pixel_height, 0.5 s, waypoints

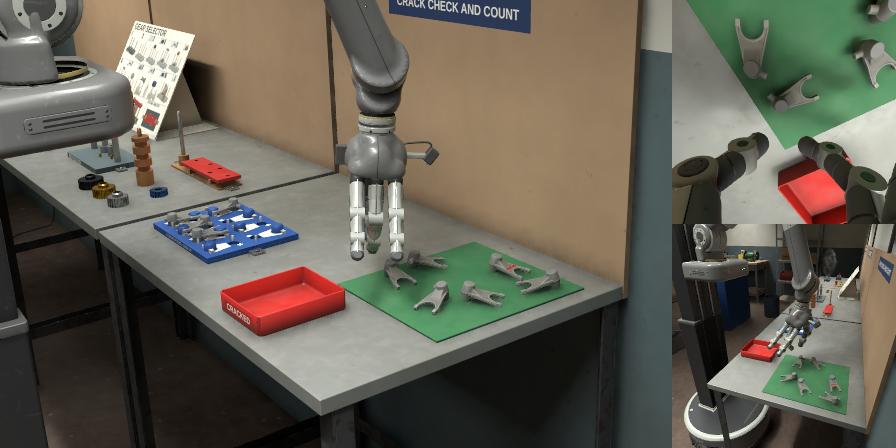R 28 569 1500, -9 100 -4, 3 -4 -100, 31, tips 0 -29 176, 30 125 157, 0 26 178, -30 125 157. Base. Camera 652, -2 34 94, 100 5 0

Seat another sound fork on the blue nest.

R458254077501527506499t500500500i500500500m500501500r500500500 B500500500
